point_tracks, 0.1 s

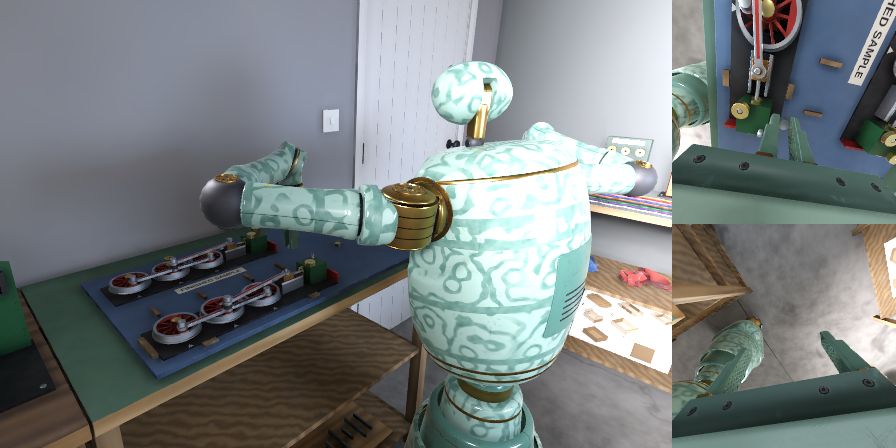R 618 -71 1347, -1 93 36, 88 -16 45, 98. L -115 46 1052, -1 94 34, -69 -26 68, 14. Base. Camera 508, 1 -94 -33
0: (532.2, 164.7, 1.304)
1: (513.2, 203.6, 1.320)
2: (537.5, 198.6, 1.373)
10: (288.4, 195.8, 1.011)
11: (285.5, 239.4, 1.064)
12: (293.6, 243.2, 1.041)
base: (0.000, 0.000, 0.000)

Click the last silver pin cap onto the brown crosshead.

0: (532.2, 164.6, 1.304)
1: (513.2, 203.6, 1.320)
2: (537.5, 198.5, 1.373)
10: (284.8, 201.9, 0.964)
11: (283.9, 248.3, 1.011)
12: (288.9, 250.7, 0.997)
